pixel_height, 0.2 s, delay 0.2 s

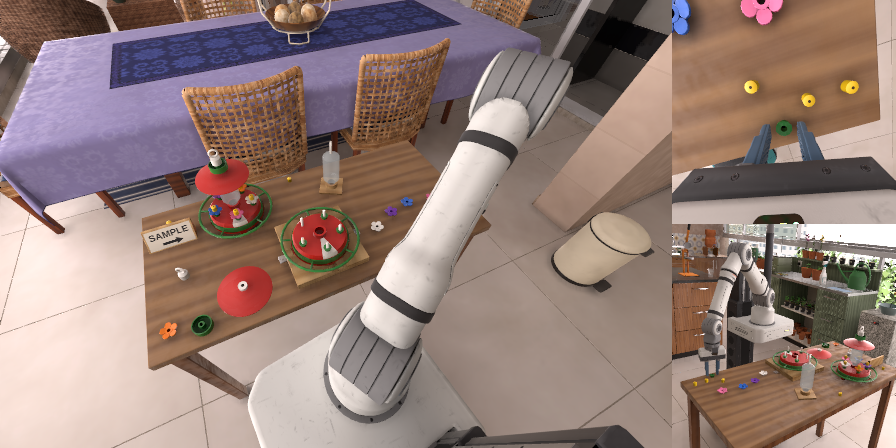R 371 717 551, 0 100 0, 98 0 20, 35. Base. Head -31 52. Camera 740, 0 79 62, 100 0 0

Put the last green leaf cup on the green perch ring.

R452227013500500500465 B500500500 E501500
